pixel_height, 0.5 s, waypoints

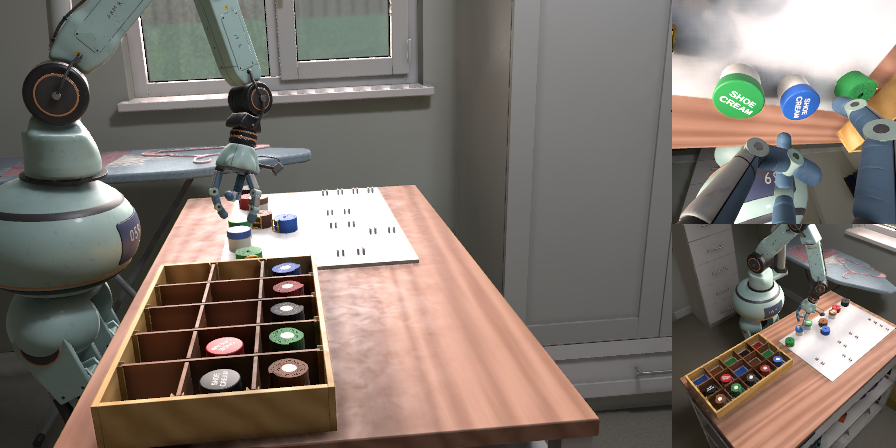R -248 391 1348, -22 92 -33, -11 -36 -93, 54, tips 0 28 103, 58 34 147, -8 5 146. Base. Camera 475, -1 30 95, 100 4 0

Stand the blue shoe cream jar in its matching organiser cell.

R230229046500500500499t500500500i499500500m500500500 B500500500
